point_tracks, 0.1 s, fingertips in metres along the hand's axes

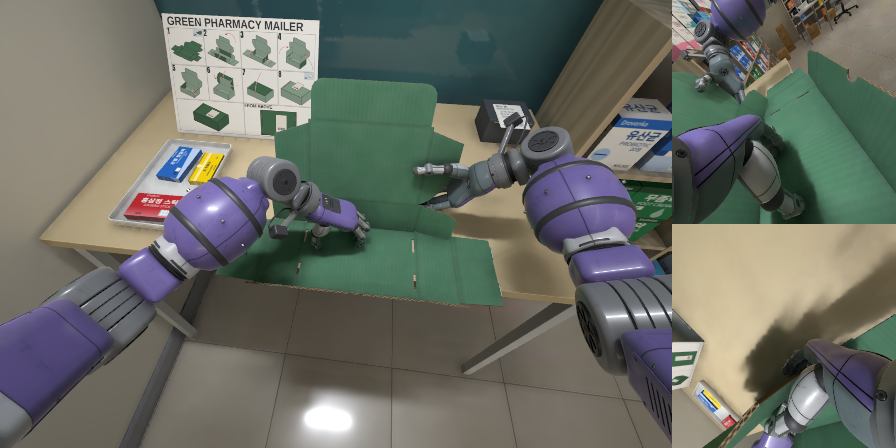R 163 -82 604, -100 -2 7, 6 46 89, 68, tips 15 6 125, 21 88 126, 4 89 125, -11 93 121. L 6 40 637, 1 56 83, -100 8 -5, 70, tips 16 -3 124, 21 -89 125, 4 -87 125, -13 -89 122. Base. Head 7 53. Camera 547, 0 -61 -79
0: (475.7, 183.0, 0.595)
1: (419.1, 169.3, 0.565)
2: (411.3, 194.4, 0.643)
3 thumb: (0.015, 0.006, 0.125)
4 index: (0.021, 0.088, 0.126)
5 middle: (0.004, 0.089, 0.125)
6 ring: (-0.011, 0.093, 0.121)
10: (337.9, 207.9, 0.537)
11: (316.9, 243.3, 0.635)
12: (358.5, 239.8, 0.639)
13 thumb: (0.016, -0.003, 0.124)
14 index: (0.021, -0.089, 0.125)
15 middle: (0.004, -0.087, 0.125)
16 ring: (-0.013, -0.089, 0.122)
base: (0.000, 0.000, 0.000)
head: (0.120, 0.919)

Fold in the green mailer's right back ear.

0: (476.4, 184.9, 0.594)
1: (418.8, 169.5, 0.568)
2: (411.9, 192.9, 0.648)
4 index: (0.021, 0.089, 0.126)
5 middle: (0.004, 0.088, 0.125)
6 ring: (-0.012, 0.091, 0.121)
10: (336.5, 213.7, 0.549)
11: (316.5, 247.6, 0.646)
12: (355.6, 244.6, 0.651)
13 thumb: (0.015, -0.006, 0.124)
14 index: (0.021, -0.086, 0.126)
